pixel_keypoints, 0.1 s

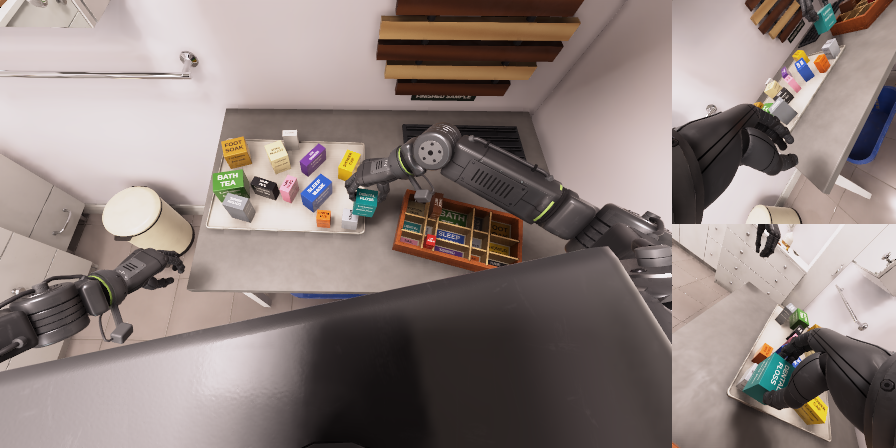R 67 -61 660, -6 45 89, -99 -17 2, 44, tips 13 9 105, 20 65 105, 6 65 105, -9 35 47, -18 35 43. L -332 103 596, 4 32 95, -44 86 -27, 12, tips 13 -26 105, 20 -52 105, 6 -51 105, -9 -34 56, -18 -33 50. Base. Head -12 66. Camera 727, 0 -41 -91

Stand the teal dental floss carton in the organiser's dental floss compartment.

R584415498575469497555461497t501514499i499494499m500493498r500501499l501499500 L296557500334582501341565499t500500500i500500500m500500499r500500500l500500500 B500500500 E500500
